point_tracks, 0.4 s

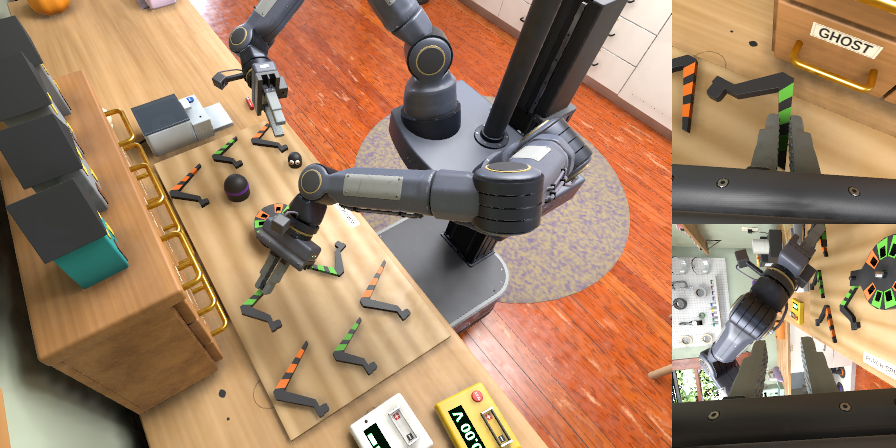R -118 -204 872, 35 88 -34, -18 41 89, 30. L -136 117 809, -50 84 21, -77 -54 34, 9. Base. Camera 821, 0 -58 -82
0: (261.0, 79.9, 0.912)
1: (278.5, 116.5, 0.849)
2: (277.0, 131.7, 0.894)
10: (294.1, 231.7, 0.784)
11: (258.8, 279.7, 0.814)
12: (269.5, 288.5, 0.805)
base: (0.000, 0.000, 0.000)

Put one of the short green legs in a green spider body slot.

0: (269.8, 105.1, 0.864)
1: (289.1, 145.7, 0.801)
2: (286.8, 160.3, 0.846)
10: (333.0, 197.0, 0.767)
11: (286.9, 236.2, 0.806)
12: (292.4, 244.3, 0.798)
base: (0.000, 0.000, -0.001)
